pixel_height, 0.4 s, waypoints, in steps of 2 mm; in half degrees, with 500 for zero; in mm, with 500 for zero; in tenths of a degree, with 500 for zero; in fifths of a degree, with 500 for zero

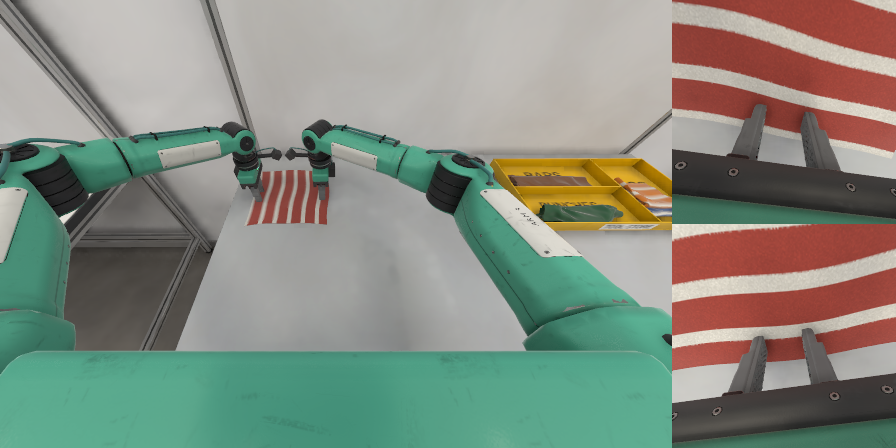R -47 546 564, 0 100 0, -3 0 100, 36. L -263 546 556, 1 100 0, 5 0 -100, 36. Base. Head 0 52. Camera 1360, 0 79 61, 100 0 0

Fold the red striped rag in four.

R321192406500500501493 L259193406500500501493 B500500500 E500500
